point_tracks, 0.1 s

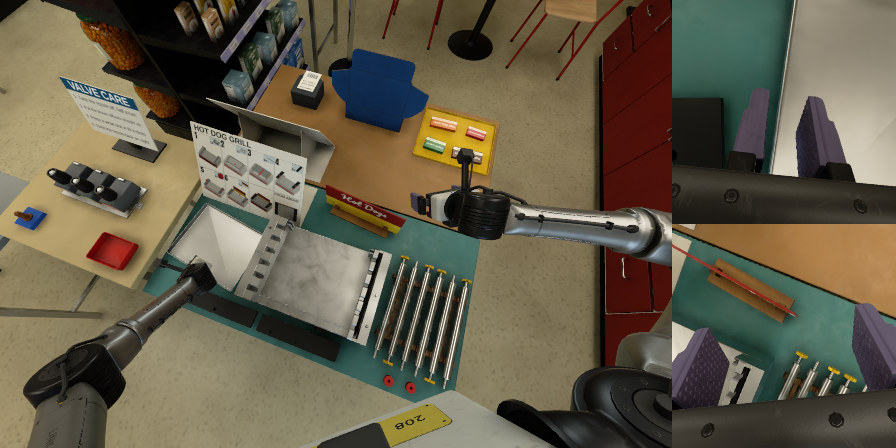R 240 -65 628, -12 -28 95, 98 -18 7, 94. L -491 153 884, -58 -2 82, 48 -82 32, 24. Base. Head -17 69. Camera 942, 0 -36 -93
0: (463.9, 207.4, 0.514)
1: (411.8, 200.4, 0.624)
2: (456.7, 192.1, 0.632)
10: (195.7, 274.5, 0.786)
11: (195.0, 262.4, 0.891)
12: (186.4, 273.6, 0.877)
base: (0.000, 0.000, 0.000)
head: (-0.299, 1.202)

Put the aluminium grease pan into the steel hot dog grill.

0: (464.0, 207.4, 0.514)
1: (411.8, 200.4, 0.624)
2: (456.7, 192.1, 0.632)
10: (196.6, 274.4, 0.795)
11: (195.8, 262.4, 0.900)
12: (187.4, 273.5, 0.886)
